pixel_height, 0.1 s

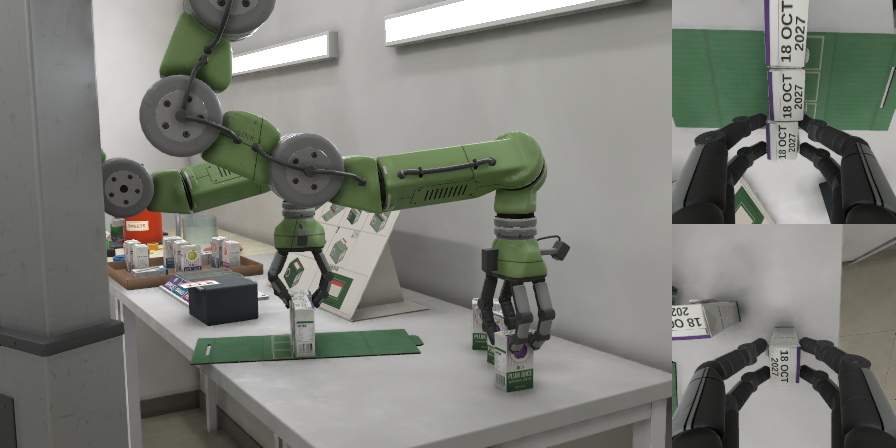R 255 311 1081, 0 100 0, 38 0 -92, 34, tips 19 -26 147, 18 25 147, -18 24 147, -18 -23 147. L -70 310 1360, 0 100 -1, -100 0 -9, 32, tips 18 21 147, 18 -27 147, -18 -26 147, -18 26 146. Base. Camera 387, 0 13 99, 100 2 0

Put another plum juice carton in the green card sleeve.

R514336076500500500483t500508498i500490497m500490497r500507498 L300297077500500500509t500508500i500495500m500494500r500506500 B500500500
